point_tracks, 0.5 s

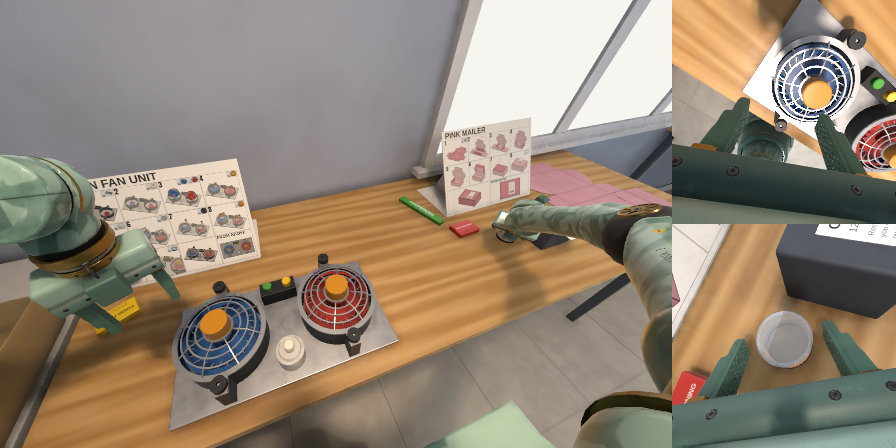R 573 23 791, 44 18 88, 76 44 -47, 78. L -295 128 369, 0 74 68, 73 -47 51, 70. Base. Camera 1385, 0 -74 -67
0: (516.9, 223.2, 0.685)
1: (492.6, 223.4, 0.814)
2: (525.4, 236.8, 0.768)
10: (89.1, 256.3, 0.288)
11: (174.4, 288.7, 0.392)
12: (108.2, 326.3, 0.346)
base: (0.000, 0.000, 0.000)

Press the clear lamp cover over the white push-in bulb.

0: (515.1, 225.9, 0.692)
1: (491.3, 225.7, 0.820)
2: (523.8, 239.1, 0.774)
10: (89.1, 256.6, 0.288)
11: (174.4, 288.9, 0.392)
12: (108.1, 326.6, 0.346)
